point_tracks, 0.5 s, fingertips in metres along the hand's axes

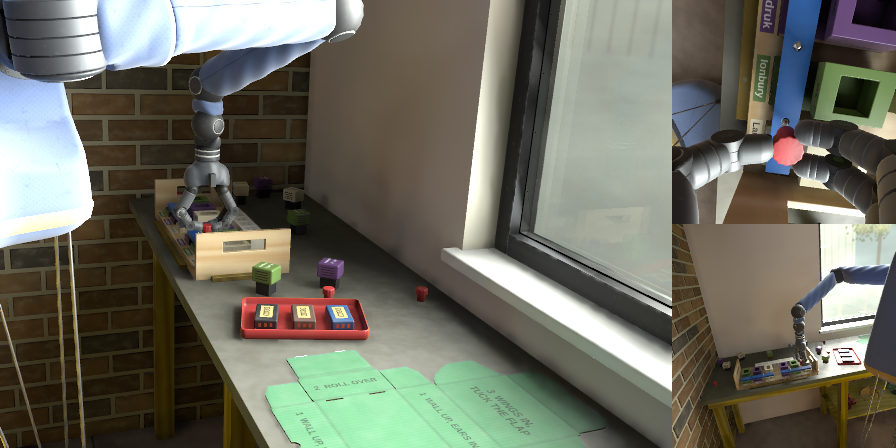R -323 15 1880, -7 96 28, 88 -7 46, 14, tips 0 -19 158, 15 17 159, -15 18 160. Base. Camera 1518, 6 -96 -28
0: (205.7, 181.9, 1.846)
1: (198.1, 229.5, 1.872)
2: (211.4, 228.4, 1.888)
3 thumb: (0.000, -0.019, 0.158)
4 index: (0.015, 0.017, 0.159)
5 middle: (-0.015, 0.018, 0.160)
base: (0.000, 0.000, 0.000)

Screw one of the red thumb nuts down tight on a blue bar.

0: (206.1, 182.3, 1.847)
1: (201.2, 229.6, 1.877)
2: (209.0, 229.0, 1.886)
3 thumb: (0.000, -0.009, 0.152)
4 index: (0.015, 0.008, 0.155)
5 middle: (-0.015, 0.007, 0.155)
